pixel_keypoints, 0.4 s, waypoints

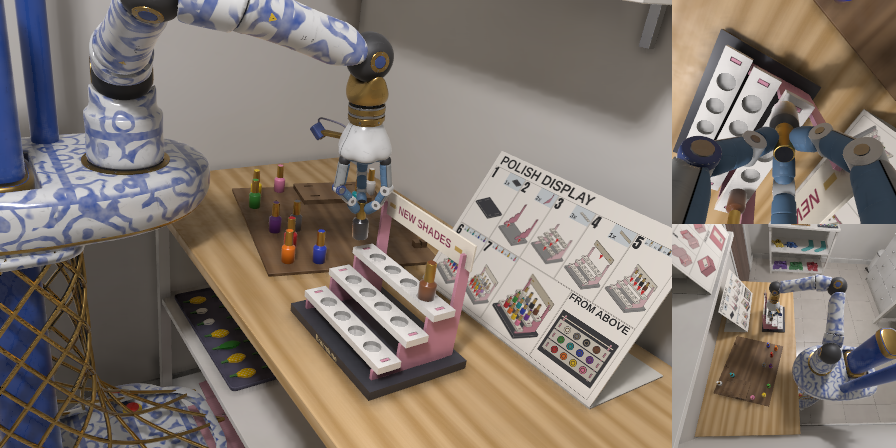R 45 -34 1064, -2 88 48, 86 -22 46, 10, tips 0 -13 145, 11 7 145, -11 6 146. Base. Camera 626, 10 -90 -42

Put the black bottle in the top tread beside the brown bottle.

R564394426552502429569494432t500521488i475485481m526485480 B500500500
